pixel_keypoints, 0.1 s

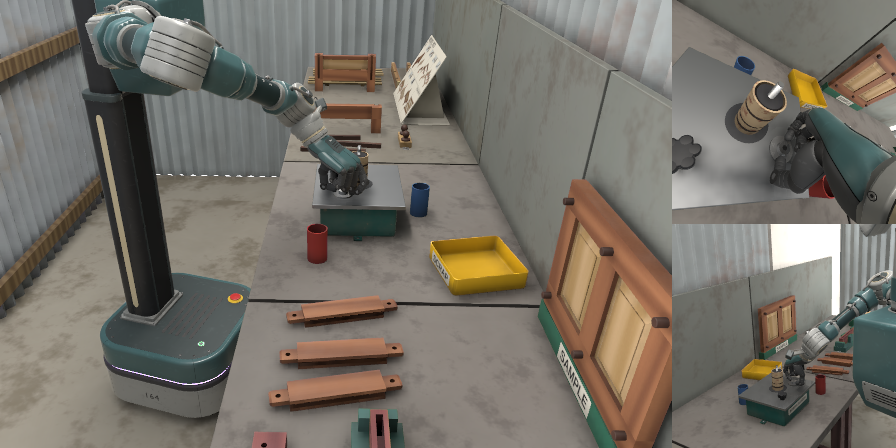R 15 -63 1242, 0 87 48, 93 18 -33, 15, tips 18 25 107, 17 68 108, 6 44 66, -10 41 58, -22 41 51. Base. Camera 634, 1 -87 -48

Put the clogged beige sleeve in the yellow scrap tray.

R506379500497454501514458499t499499500i499502500m500499506r500499506l501499505
